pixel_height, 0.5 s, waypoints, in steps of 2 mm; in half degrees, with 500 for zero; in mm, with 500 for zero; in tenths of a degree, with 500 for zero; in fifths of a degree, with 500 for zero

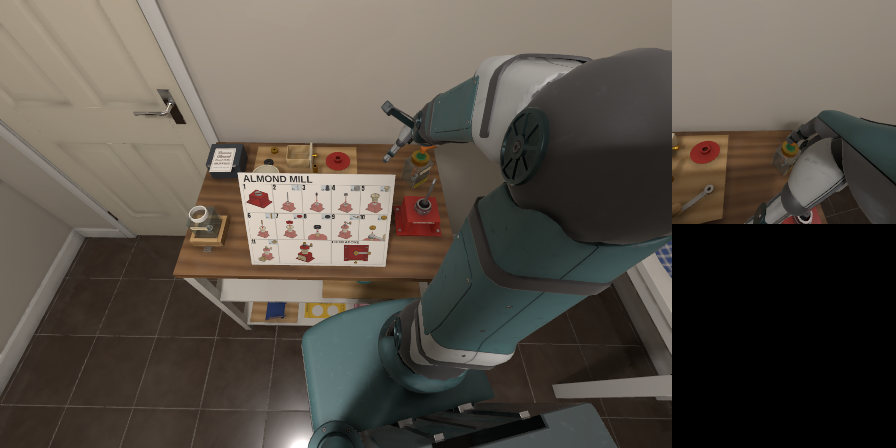R 157 512 547, -36 91 21, 58 4 81, 72, tips 15 -12 123, 16 105 124, 6 44 74. Base. Head -12 58. Camera 1703, 0 85 52, 100 0 0

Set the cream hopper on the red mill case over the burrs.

R323126597491454495499t500500500i500500500m500500500 B500500500 E501500
